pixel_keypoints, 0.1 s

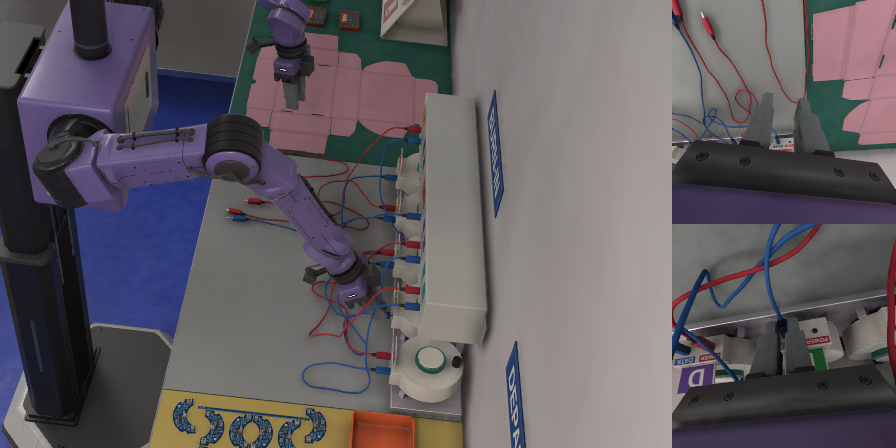R 86 173 1939, 48 65 59, 7 -70 71, 11. L -91 -281 2181, 4 75 66, 38 -62 68, 27. Base. Camera 2329, 9 -71 -70

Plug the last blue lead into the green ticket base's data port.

R520576501551635502551623498 L456246501464306501456323501
